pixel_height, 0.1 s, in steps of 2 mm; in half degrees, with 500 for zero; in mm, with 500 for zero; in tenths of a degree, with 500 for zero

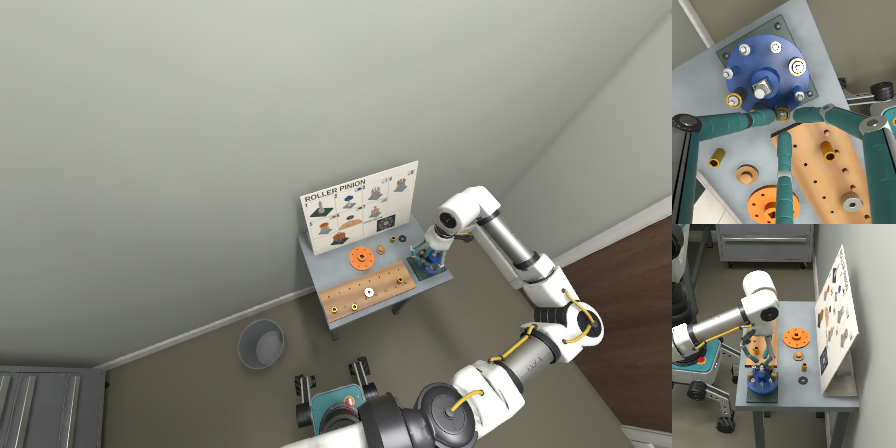R 305 829 355, 0 100 0, -59 0 -81, 20, tips 0 -17 199, 15 9 199, -13 8 200. Base. Camera 1723, 0 86 52, 100 1 0

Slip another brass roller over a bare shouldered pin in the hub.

R416262455500462500505t500498501i502501500m496502500 B500500500
